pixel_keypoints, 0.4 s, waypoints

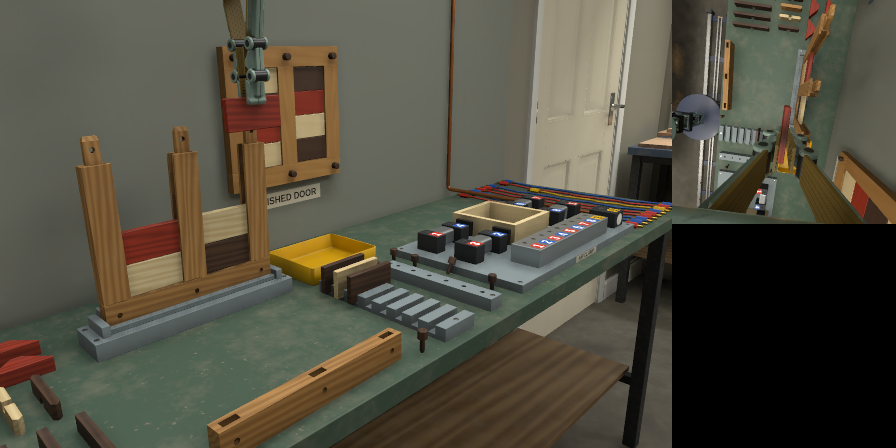R -141 -222 928, 5 96 27, -69 -17 71, 11. Base. Camera 412, -3 -96 -28

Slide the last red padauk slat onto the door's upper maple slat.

R375161504384277509378277501 B500500500
